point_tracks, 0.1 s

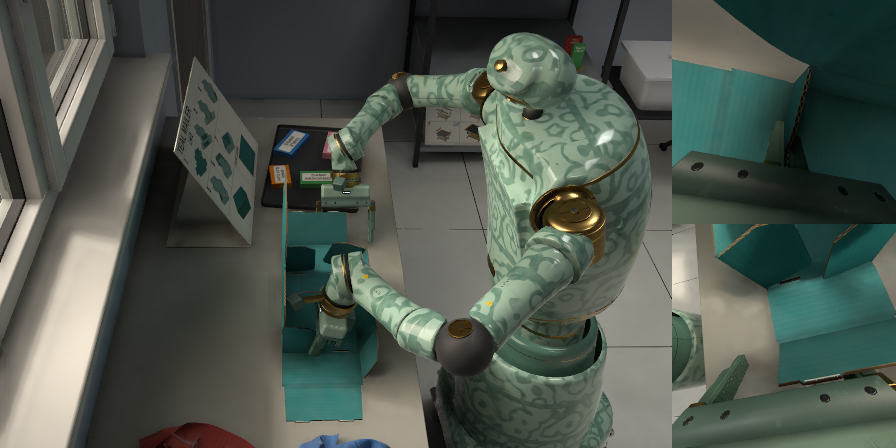R 22 29 1871, 0 99 16, -100 1 -5, 104. L -41 246 1603, -32 74 59, -5 -64 77, 3. Base. Camera 1941, 4 -77 -63
0: (344.6, 184.3, 1.852)
1: (371.4, 235.4, 1.875)
2: (317.8, 236.1, 1.868)
10: (333.7, 305.9, 1.532)
11: (314.0, 342.7, 1.612)
12: (314.4, 351.3, 1.594)
base: (0.000, 0.000, 0.000)

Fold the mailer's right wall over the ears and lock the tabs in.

0: (343.9, 184.7, 1.850)
1: (370.8, 235.8, 1.873)
2: (317.2, 236.6, 1.867)
10: (333.2, 311.2, 1.540)
11: (314.0, 347.0, 1.621)
12: (314.4, 356.7, 1.601)
